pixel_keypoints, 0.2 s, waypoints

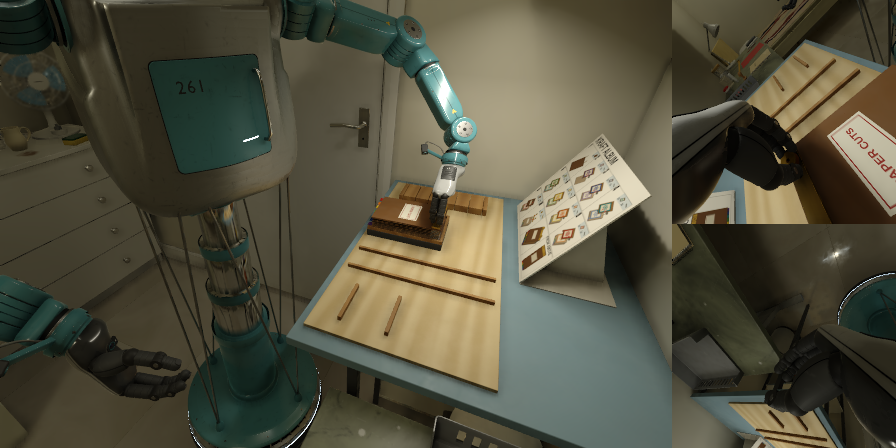R -228 210 472, 100 3 -2, -1 83 56, 24, tips 15 27 124, 21 67 125, 5 66 125. L 269 -19 890, 1 86 52, 37 -48 79, 16, tips 16 -30 124, 24 -59 125, 6 -62 125. Base. Camera 540, -1 -85 -52

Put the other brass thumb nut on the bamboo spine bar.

R256716500335705498342735503t500500500i500500500m500499500 L608425500603485492598490510t500491498i499505498m500505498 B500500500
